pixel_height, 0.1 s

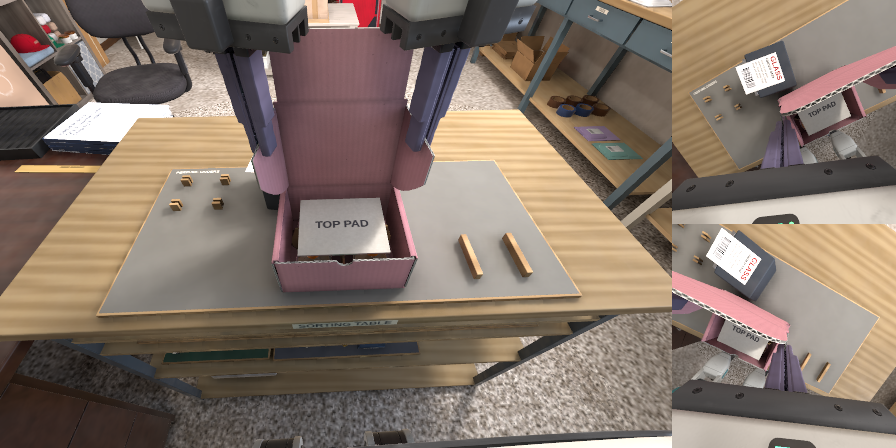R 106 204 312, -2 100 6, 93 -1 37, 2. L -91 204 302, 1 100 7, 96 1 -28, 2. Base. Head -3 50. Camera 414, 0 77 64, 100 0 0

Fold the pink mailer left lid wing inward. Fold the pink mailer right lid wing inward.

R412141209504524501499 L268145208504476499498 B500500500 E500500
